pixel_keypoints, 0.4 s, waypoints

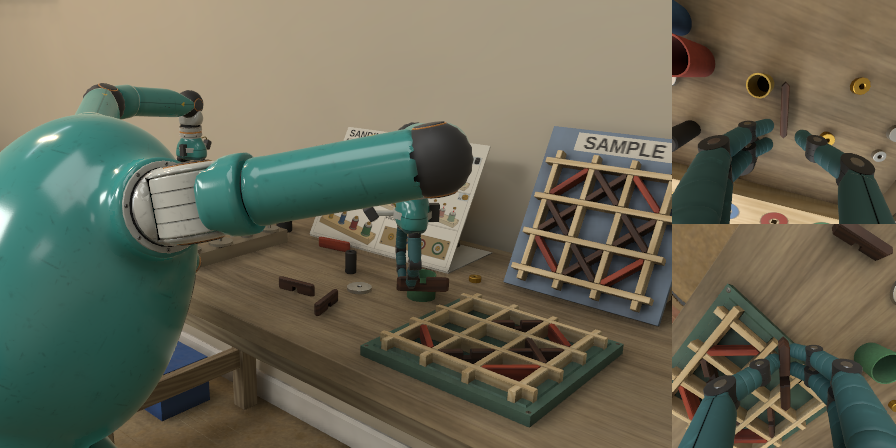R 129 93 1237, 0 96 27, -6 -27 96, 6, tips 0 -11 145, 12 12 146, -12 11 147. L -388 -91 1931, -1 96 28, 88 14 -44, 23, tips 0 20 145, 12 -19 147, -12 -19 147. Base. Camera 1320, 0 -96 -28

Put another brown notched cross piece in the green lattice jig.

R575479500573581502571575498t500524487i500480490m500478490 L357397504366463503352460505t500500500i500500500m500500500 B501500500
